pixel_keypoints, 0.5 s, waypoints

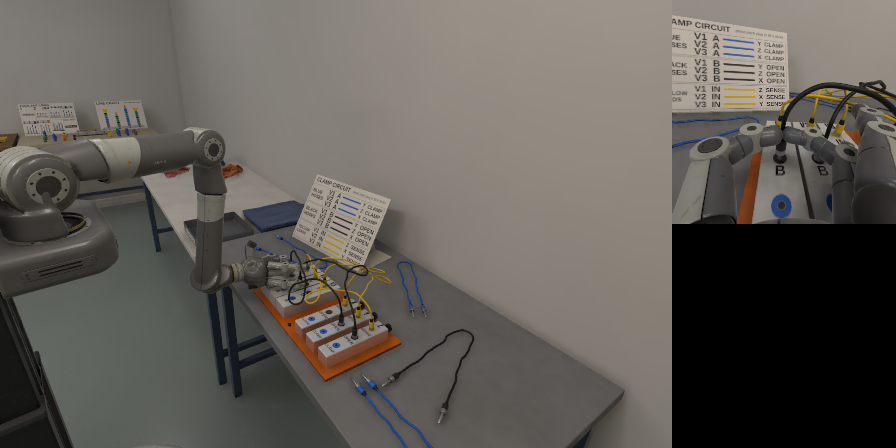R -152 135 1299, 86 -11 49, 50 33 -80, 0, tips 0 -14 159, 30 97 176, 0 8 161, -30 95 176. Base. Camera 1619, 3 -91 -41

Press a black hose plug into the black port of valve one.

R421569502453561503455565503t500517488i500497500m500473480r500500500 B500500500
